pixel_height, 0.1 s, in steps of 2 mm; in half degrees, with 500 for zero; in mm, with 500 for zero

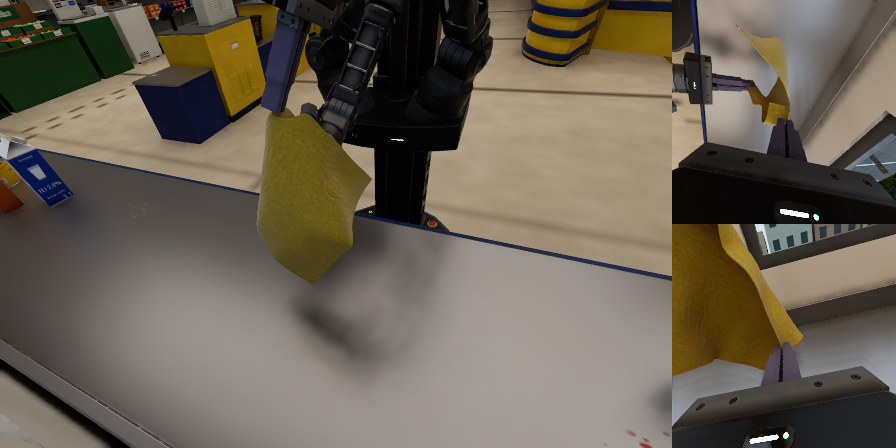R -121 354 459, -39 25 -89, -91 0 40, 2. L -93 140 399, -44 88 -17, -26 -31 -92, 2. Camera 1329, -7 67 74, 100 10 0

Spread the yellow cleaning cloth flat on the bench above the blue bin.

R290202488500500500498 L274099595500500500498
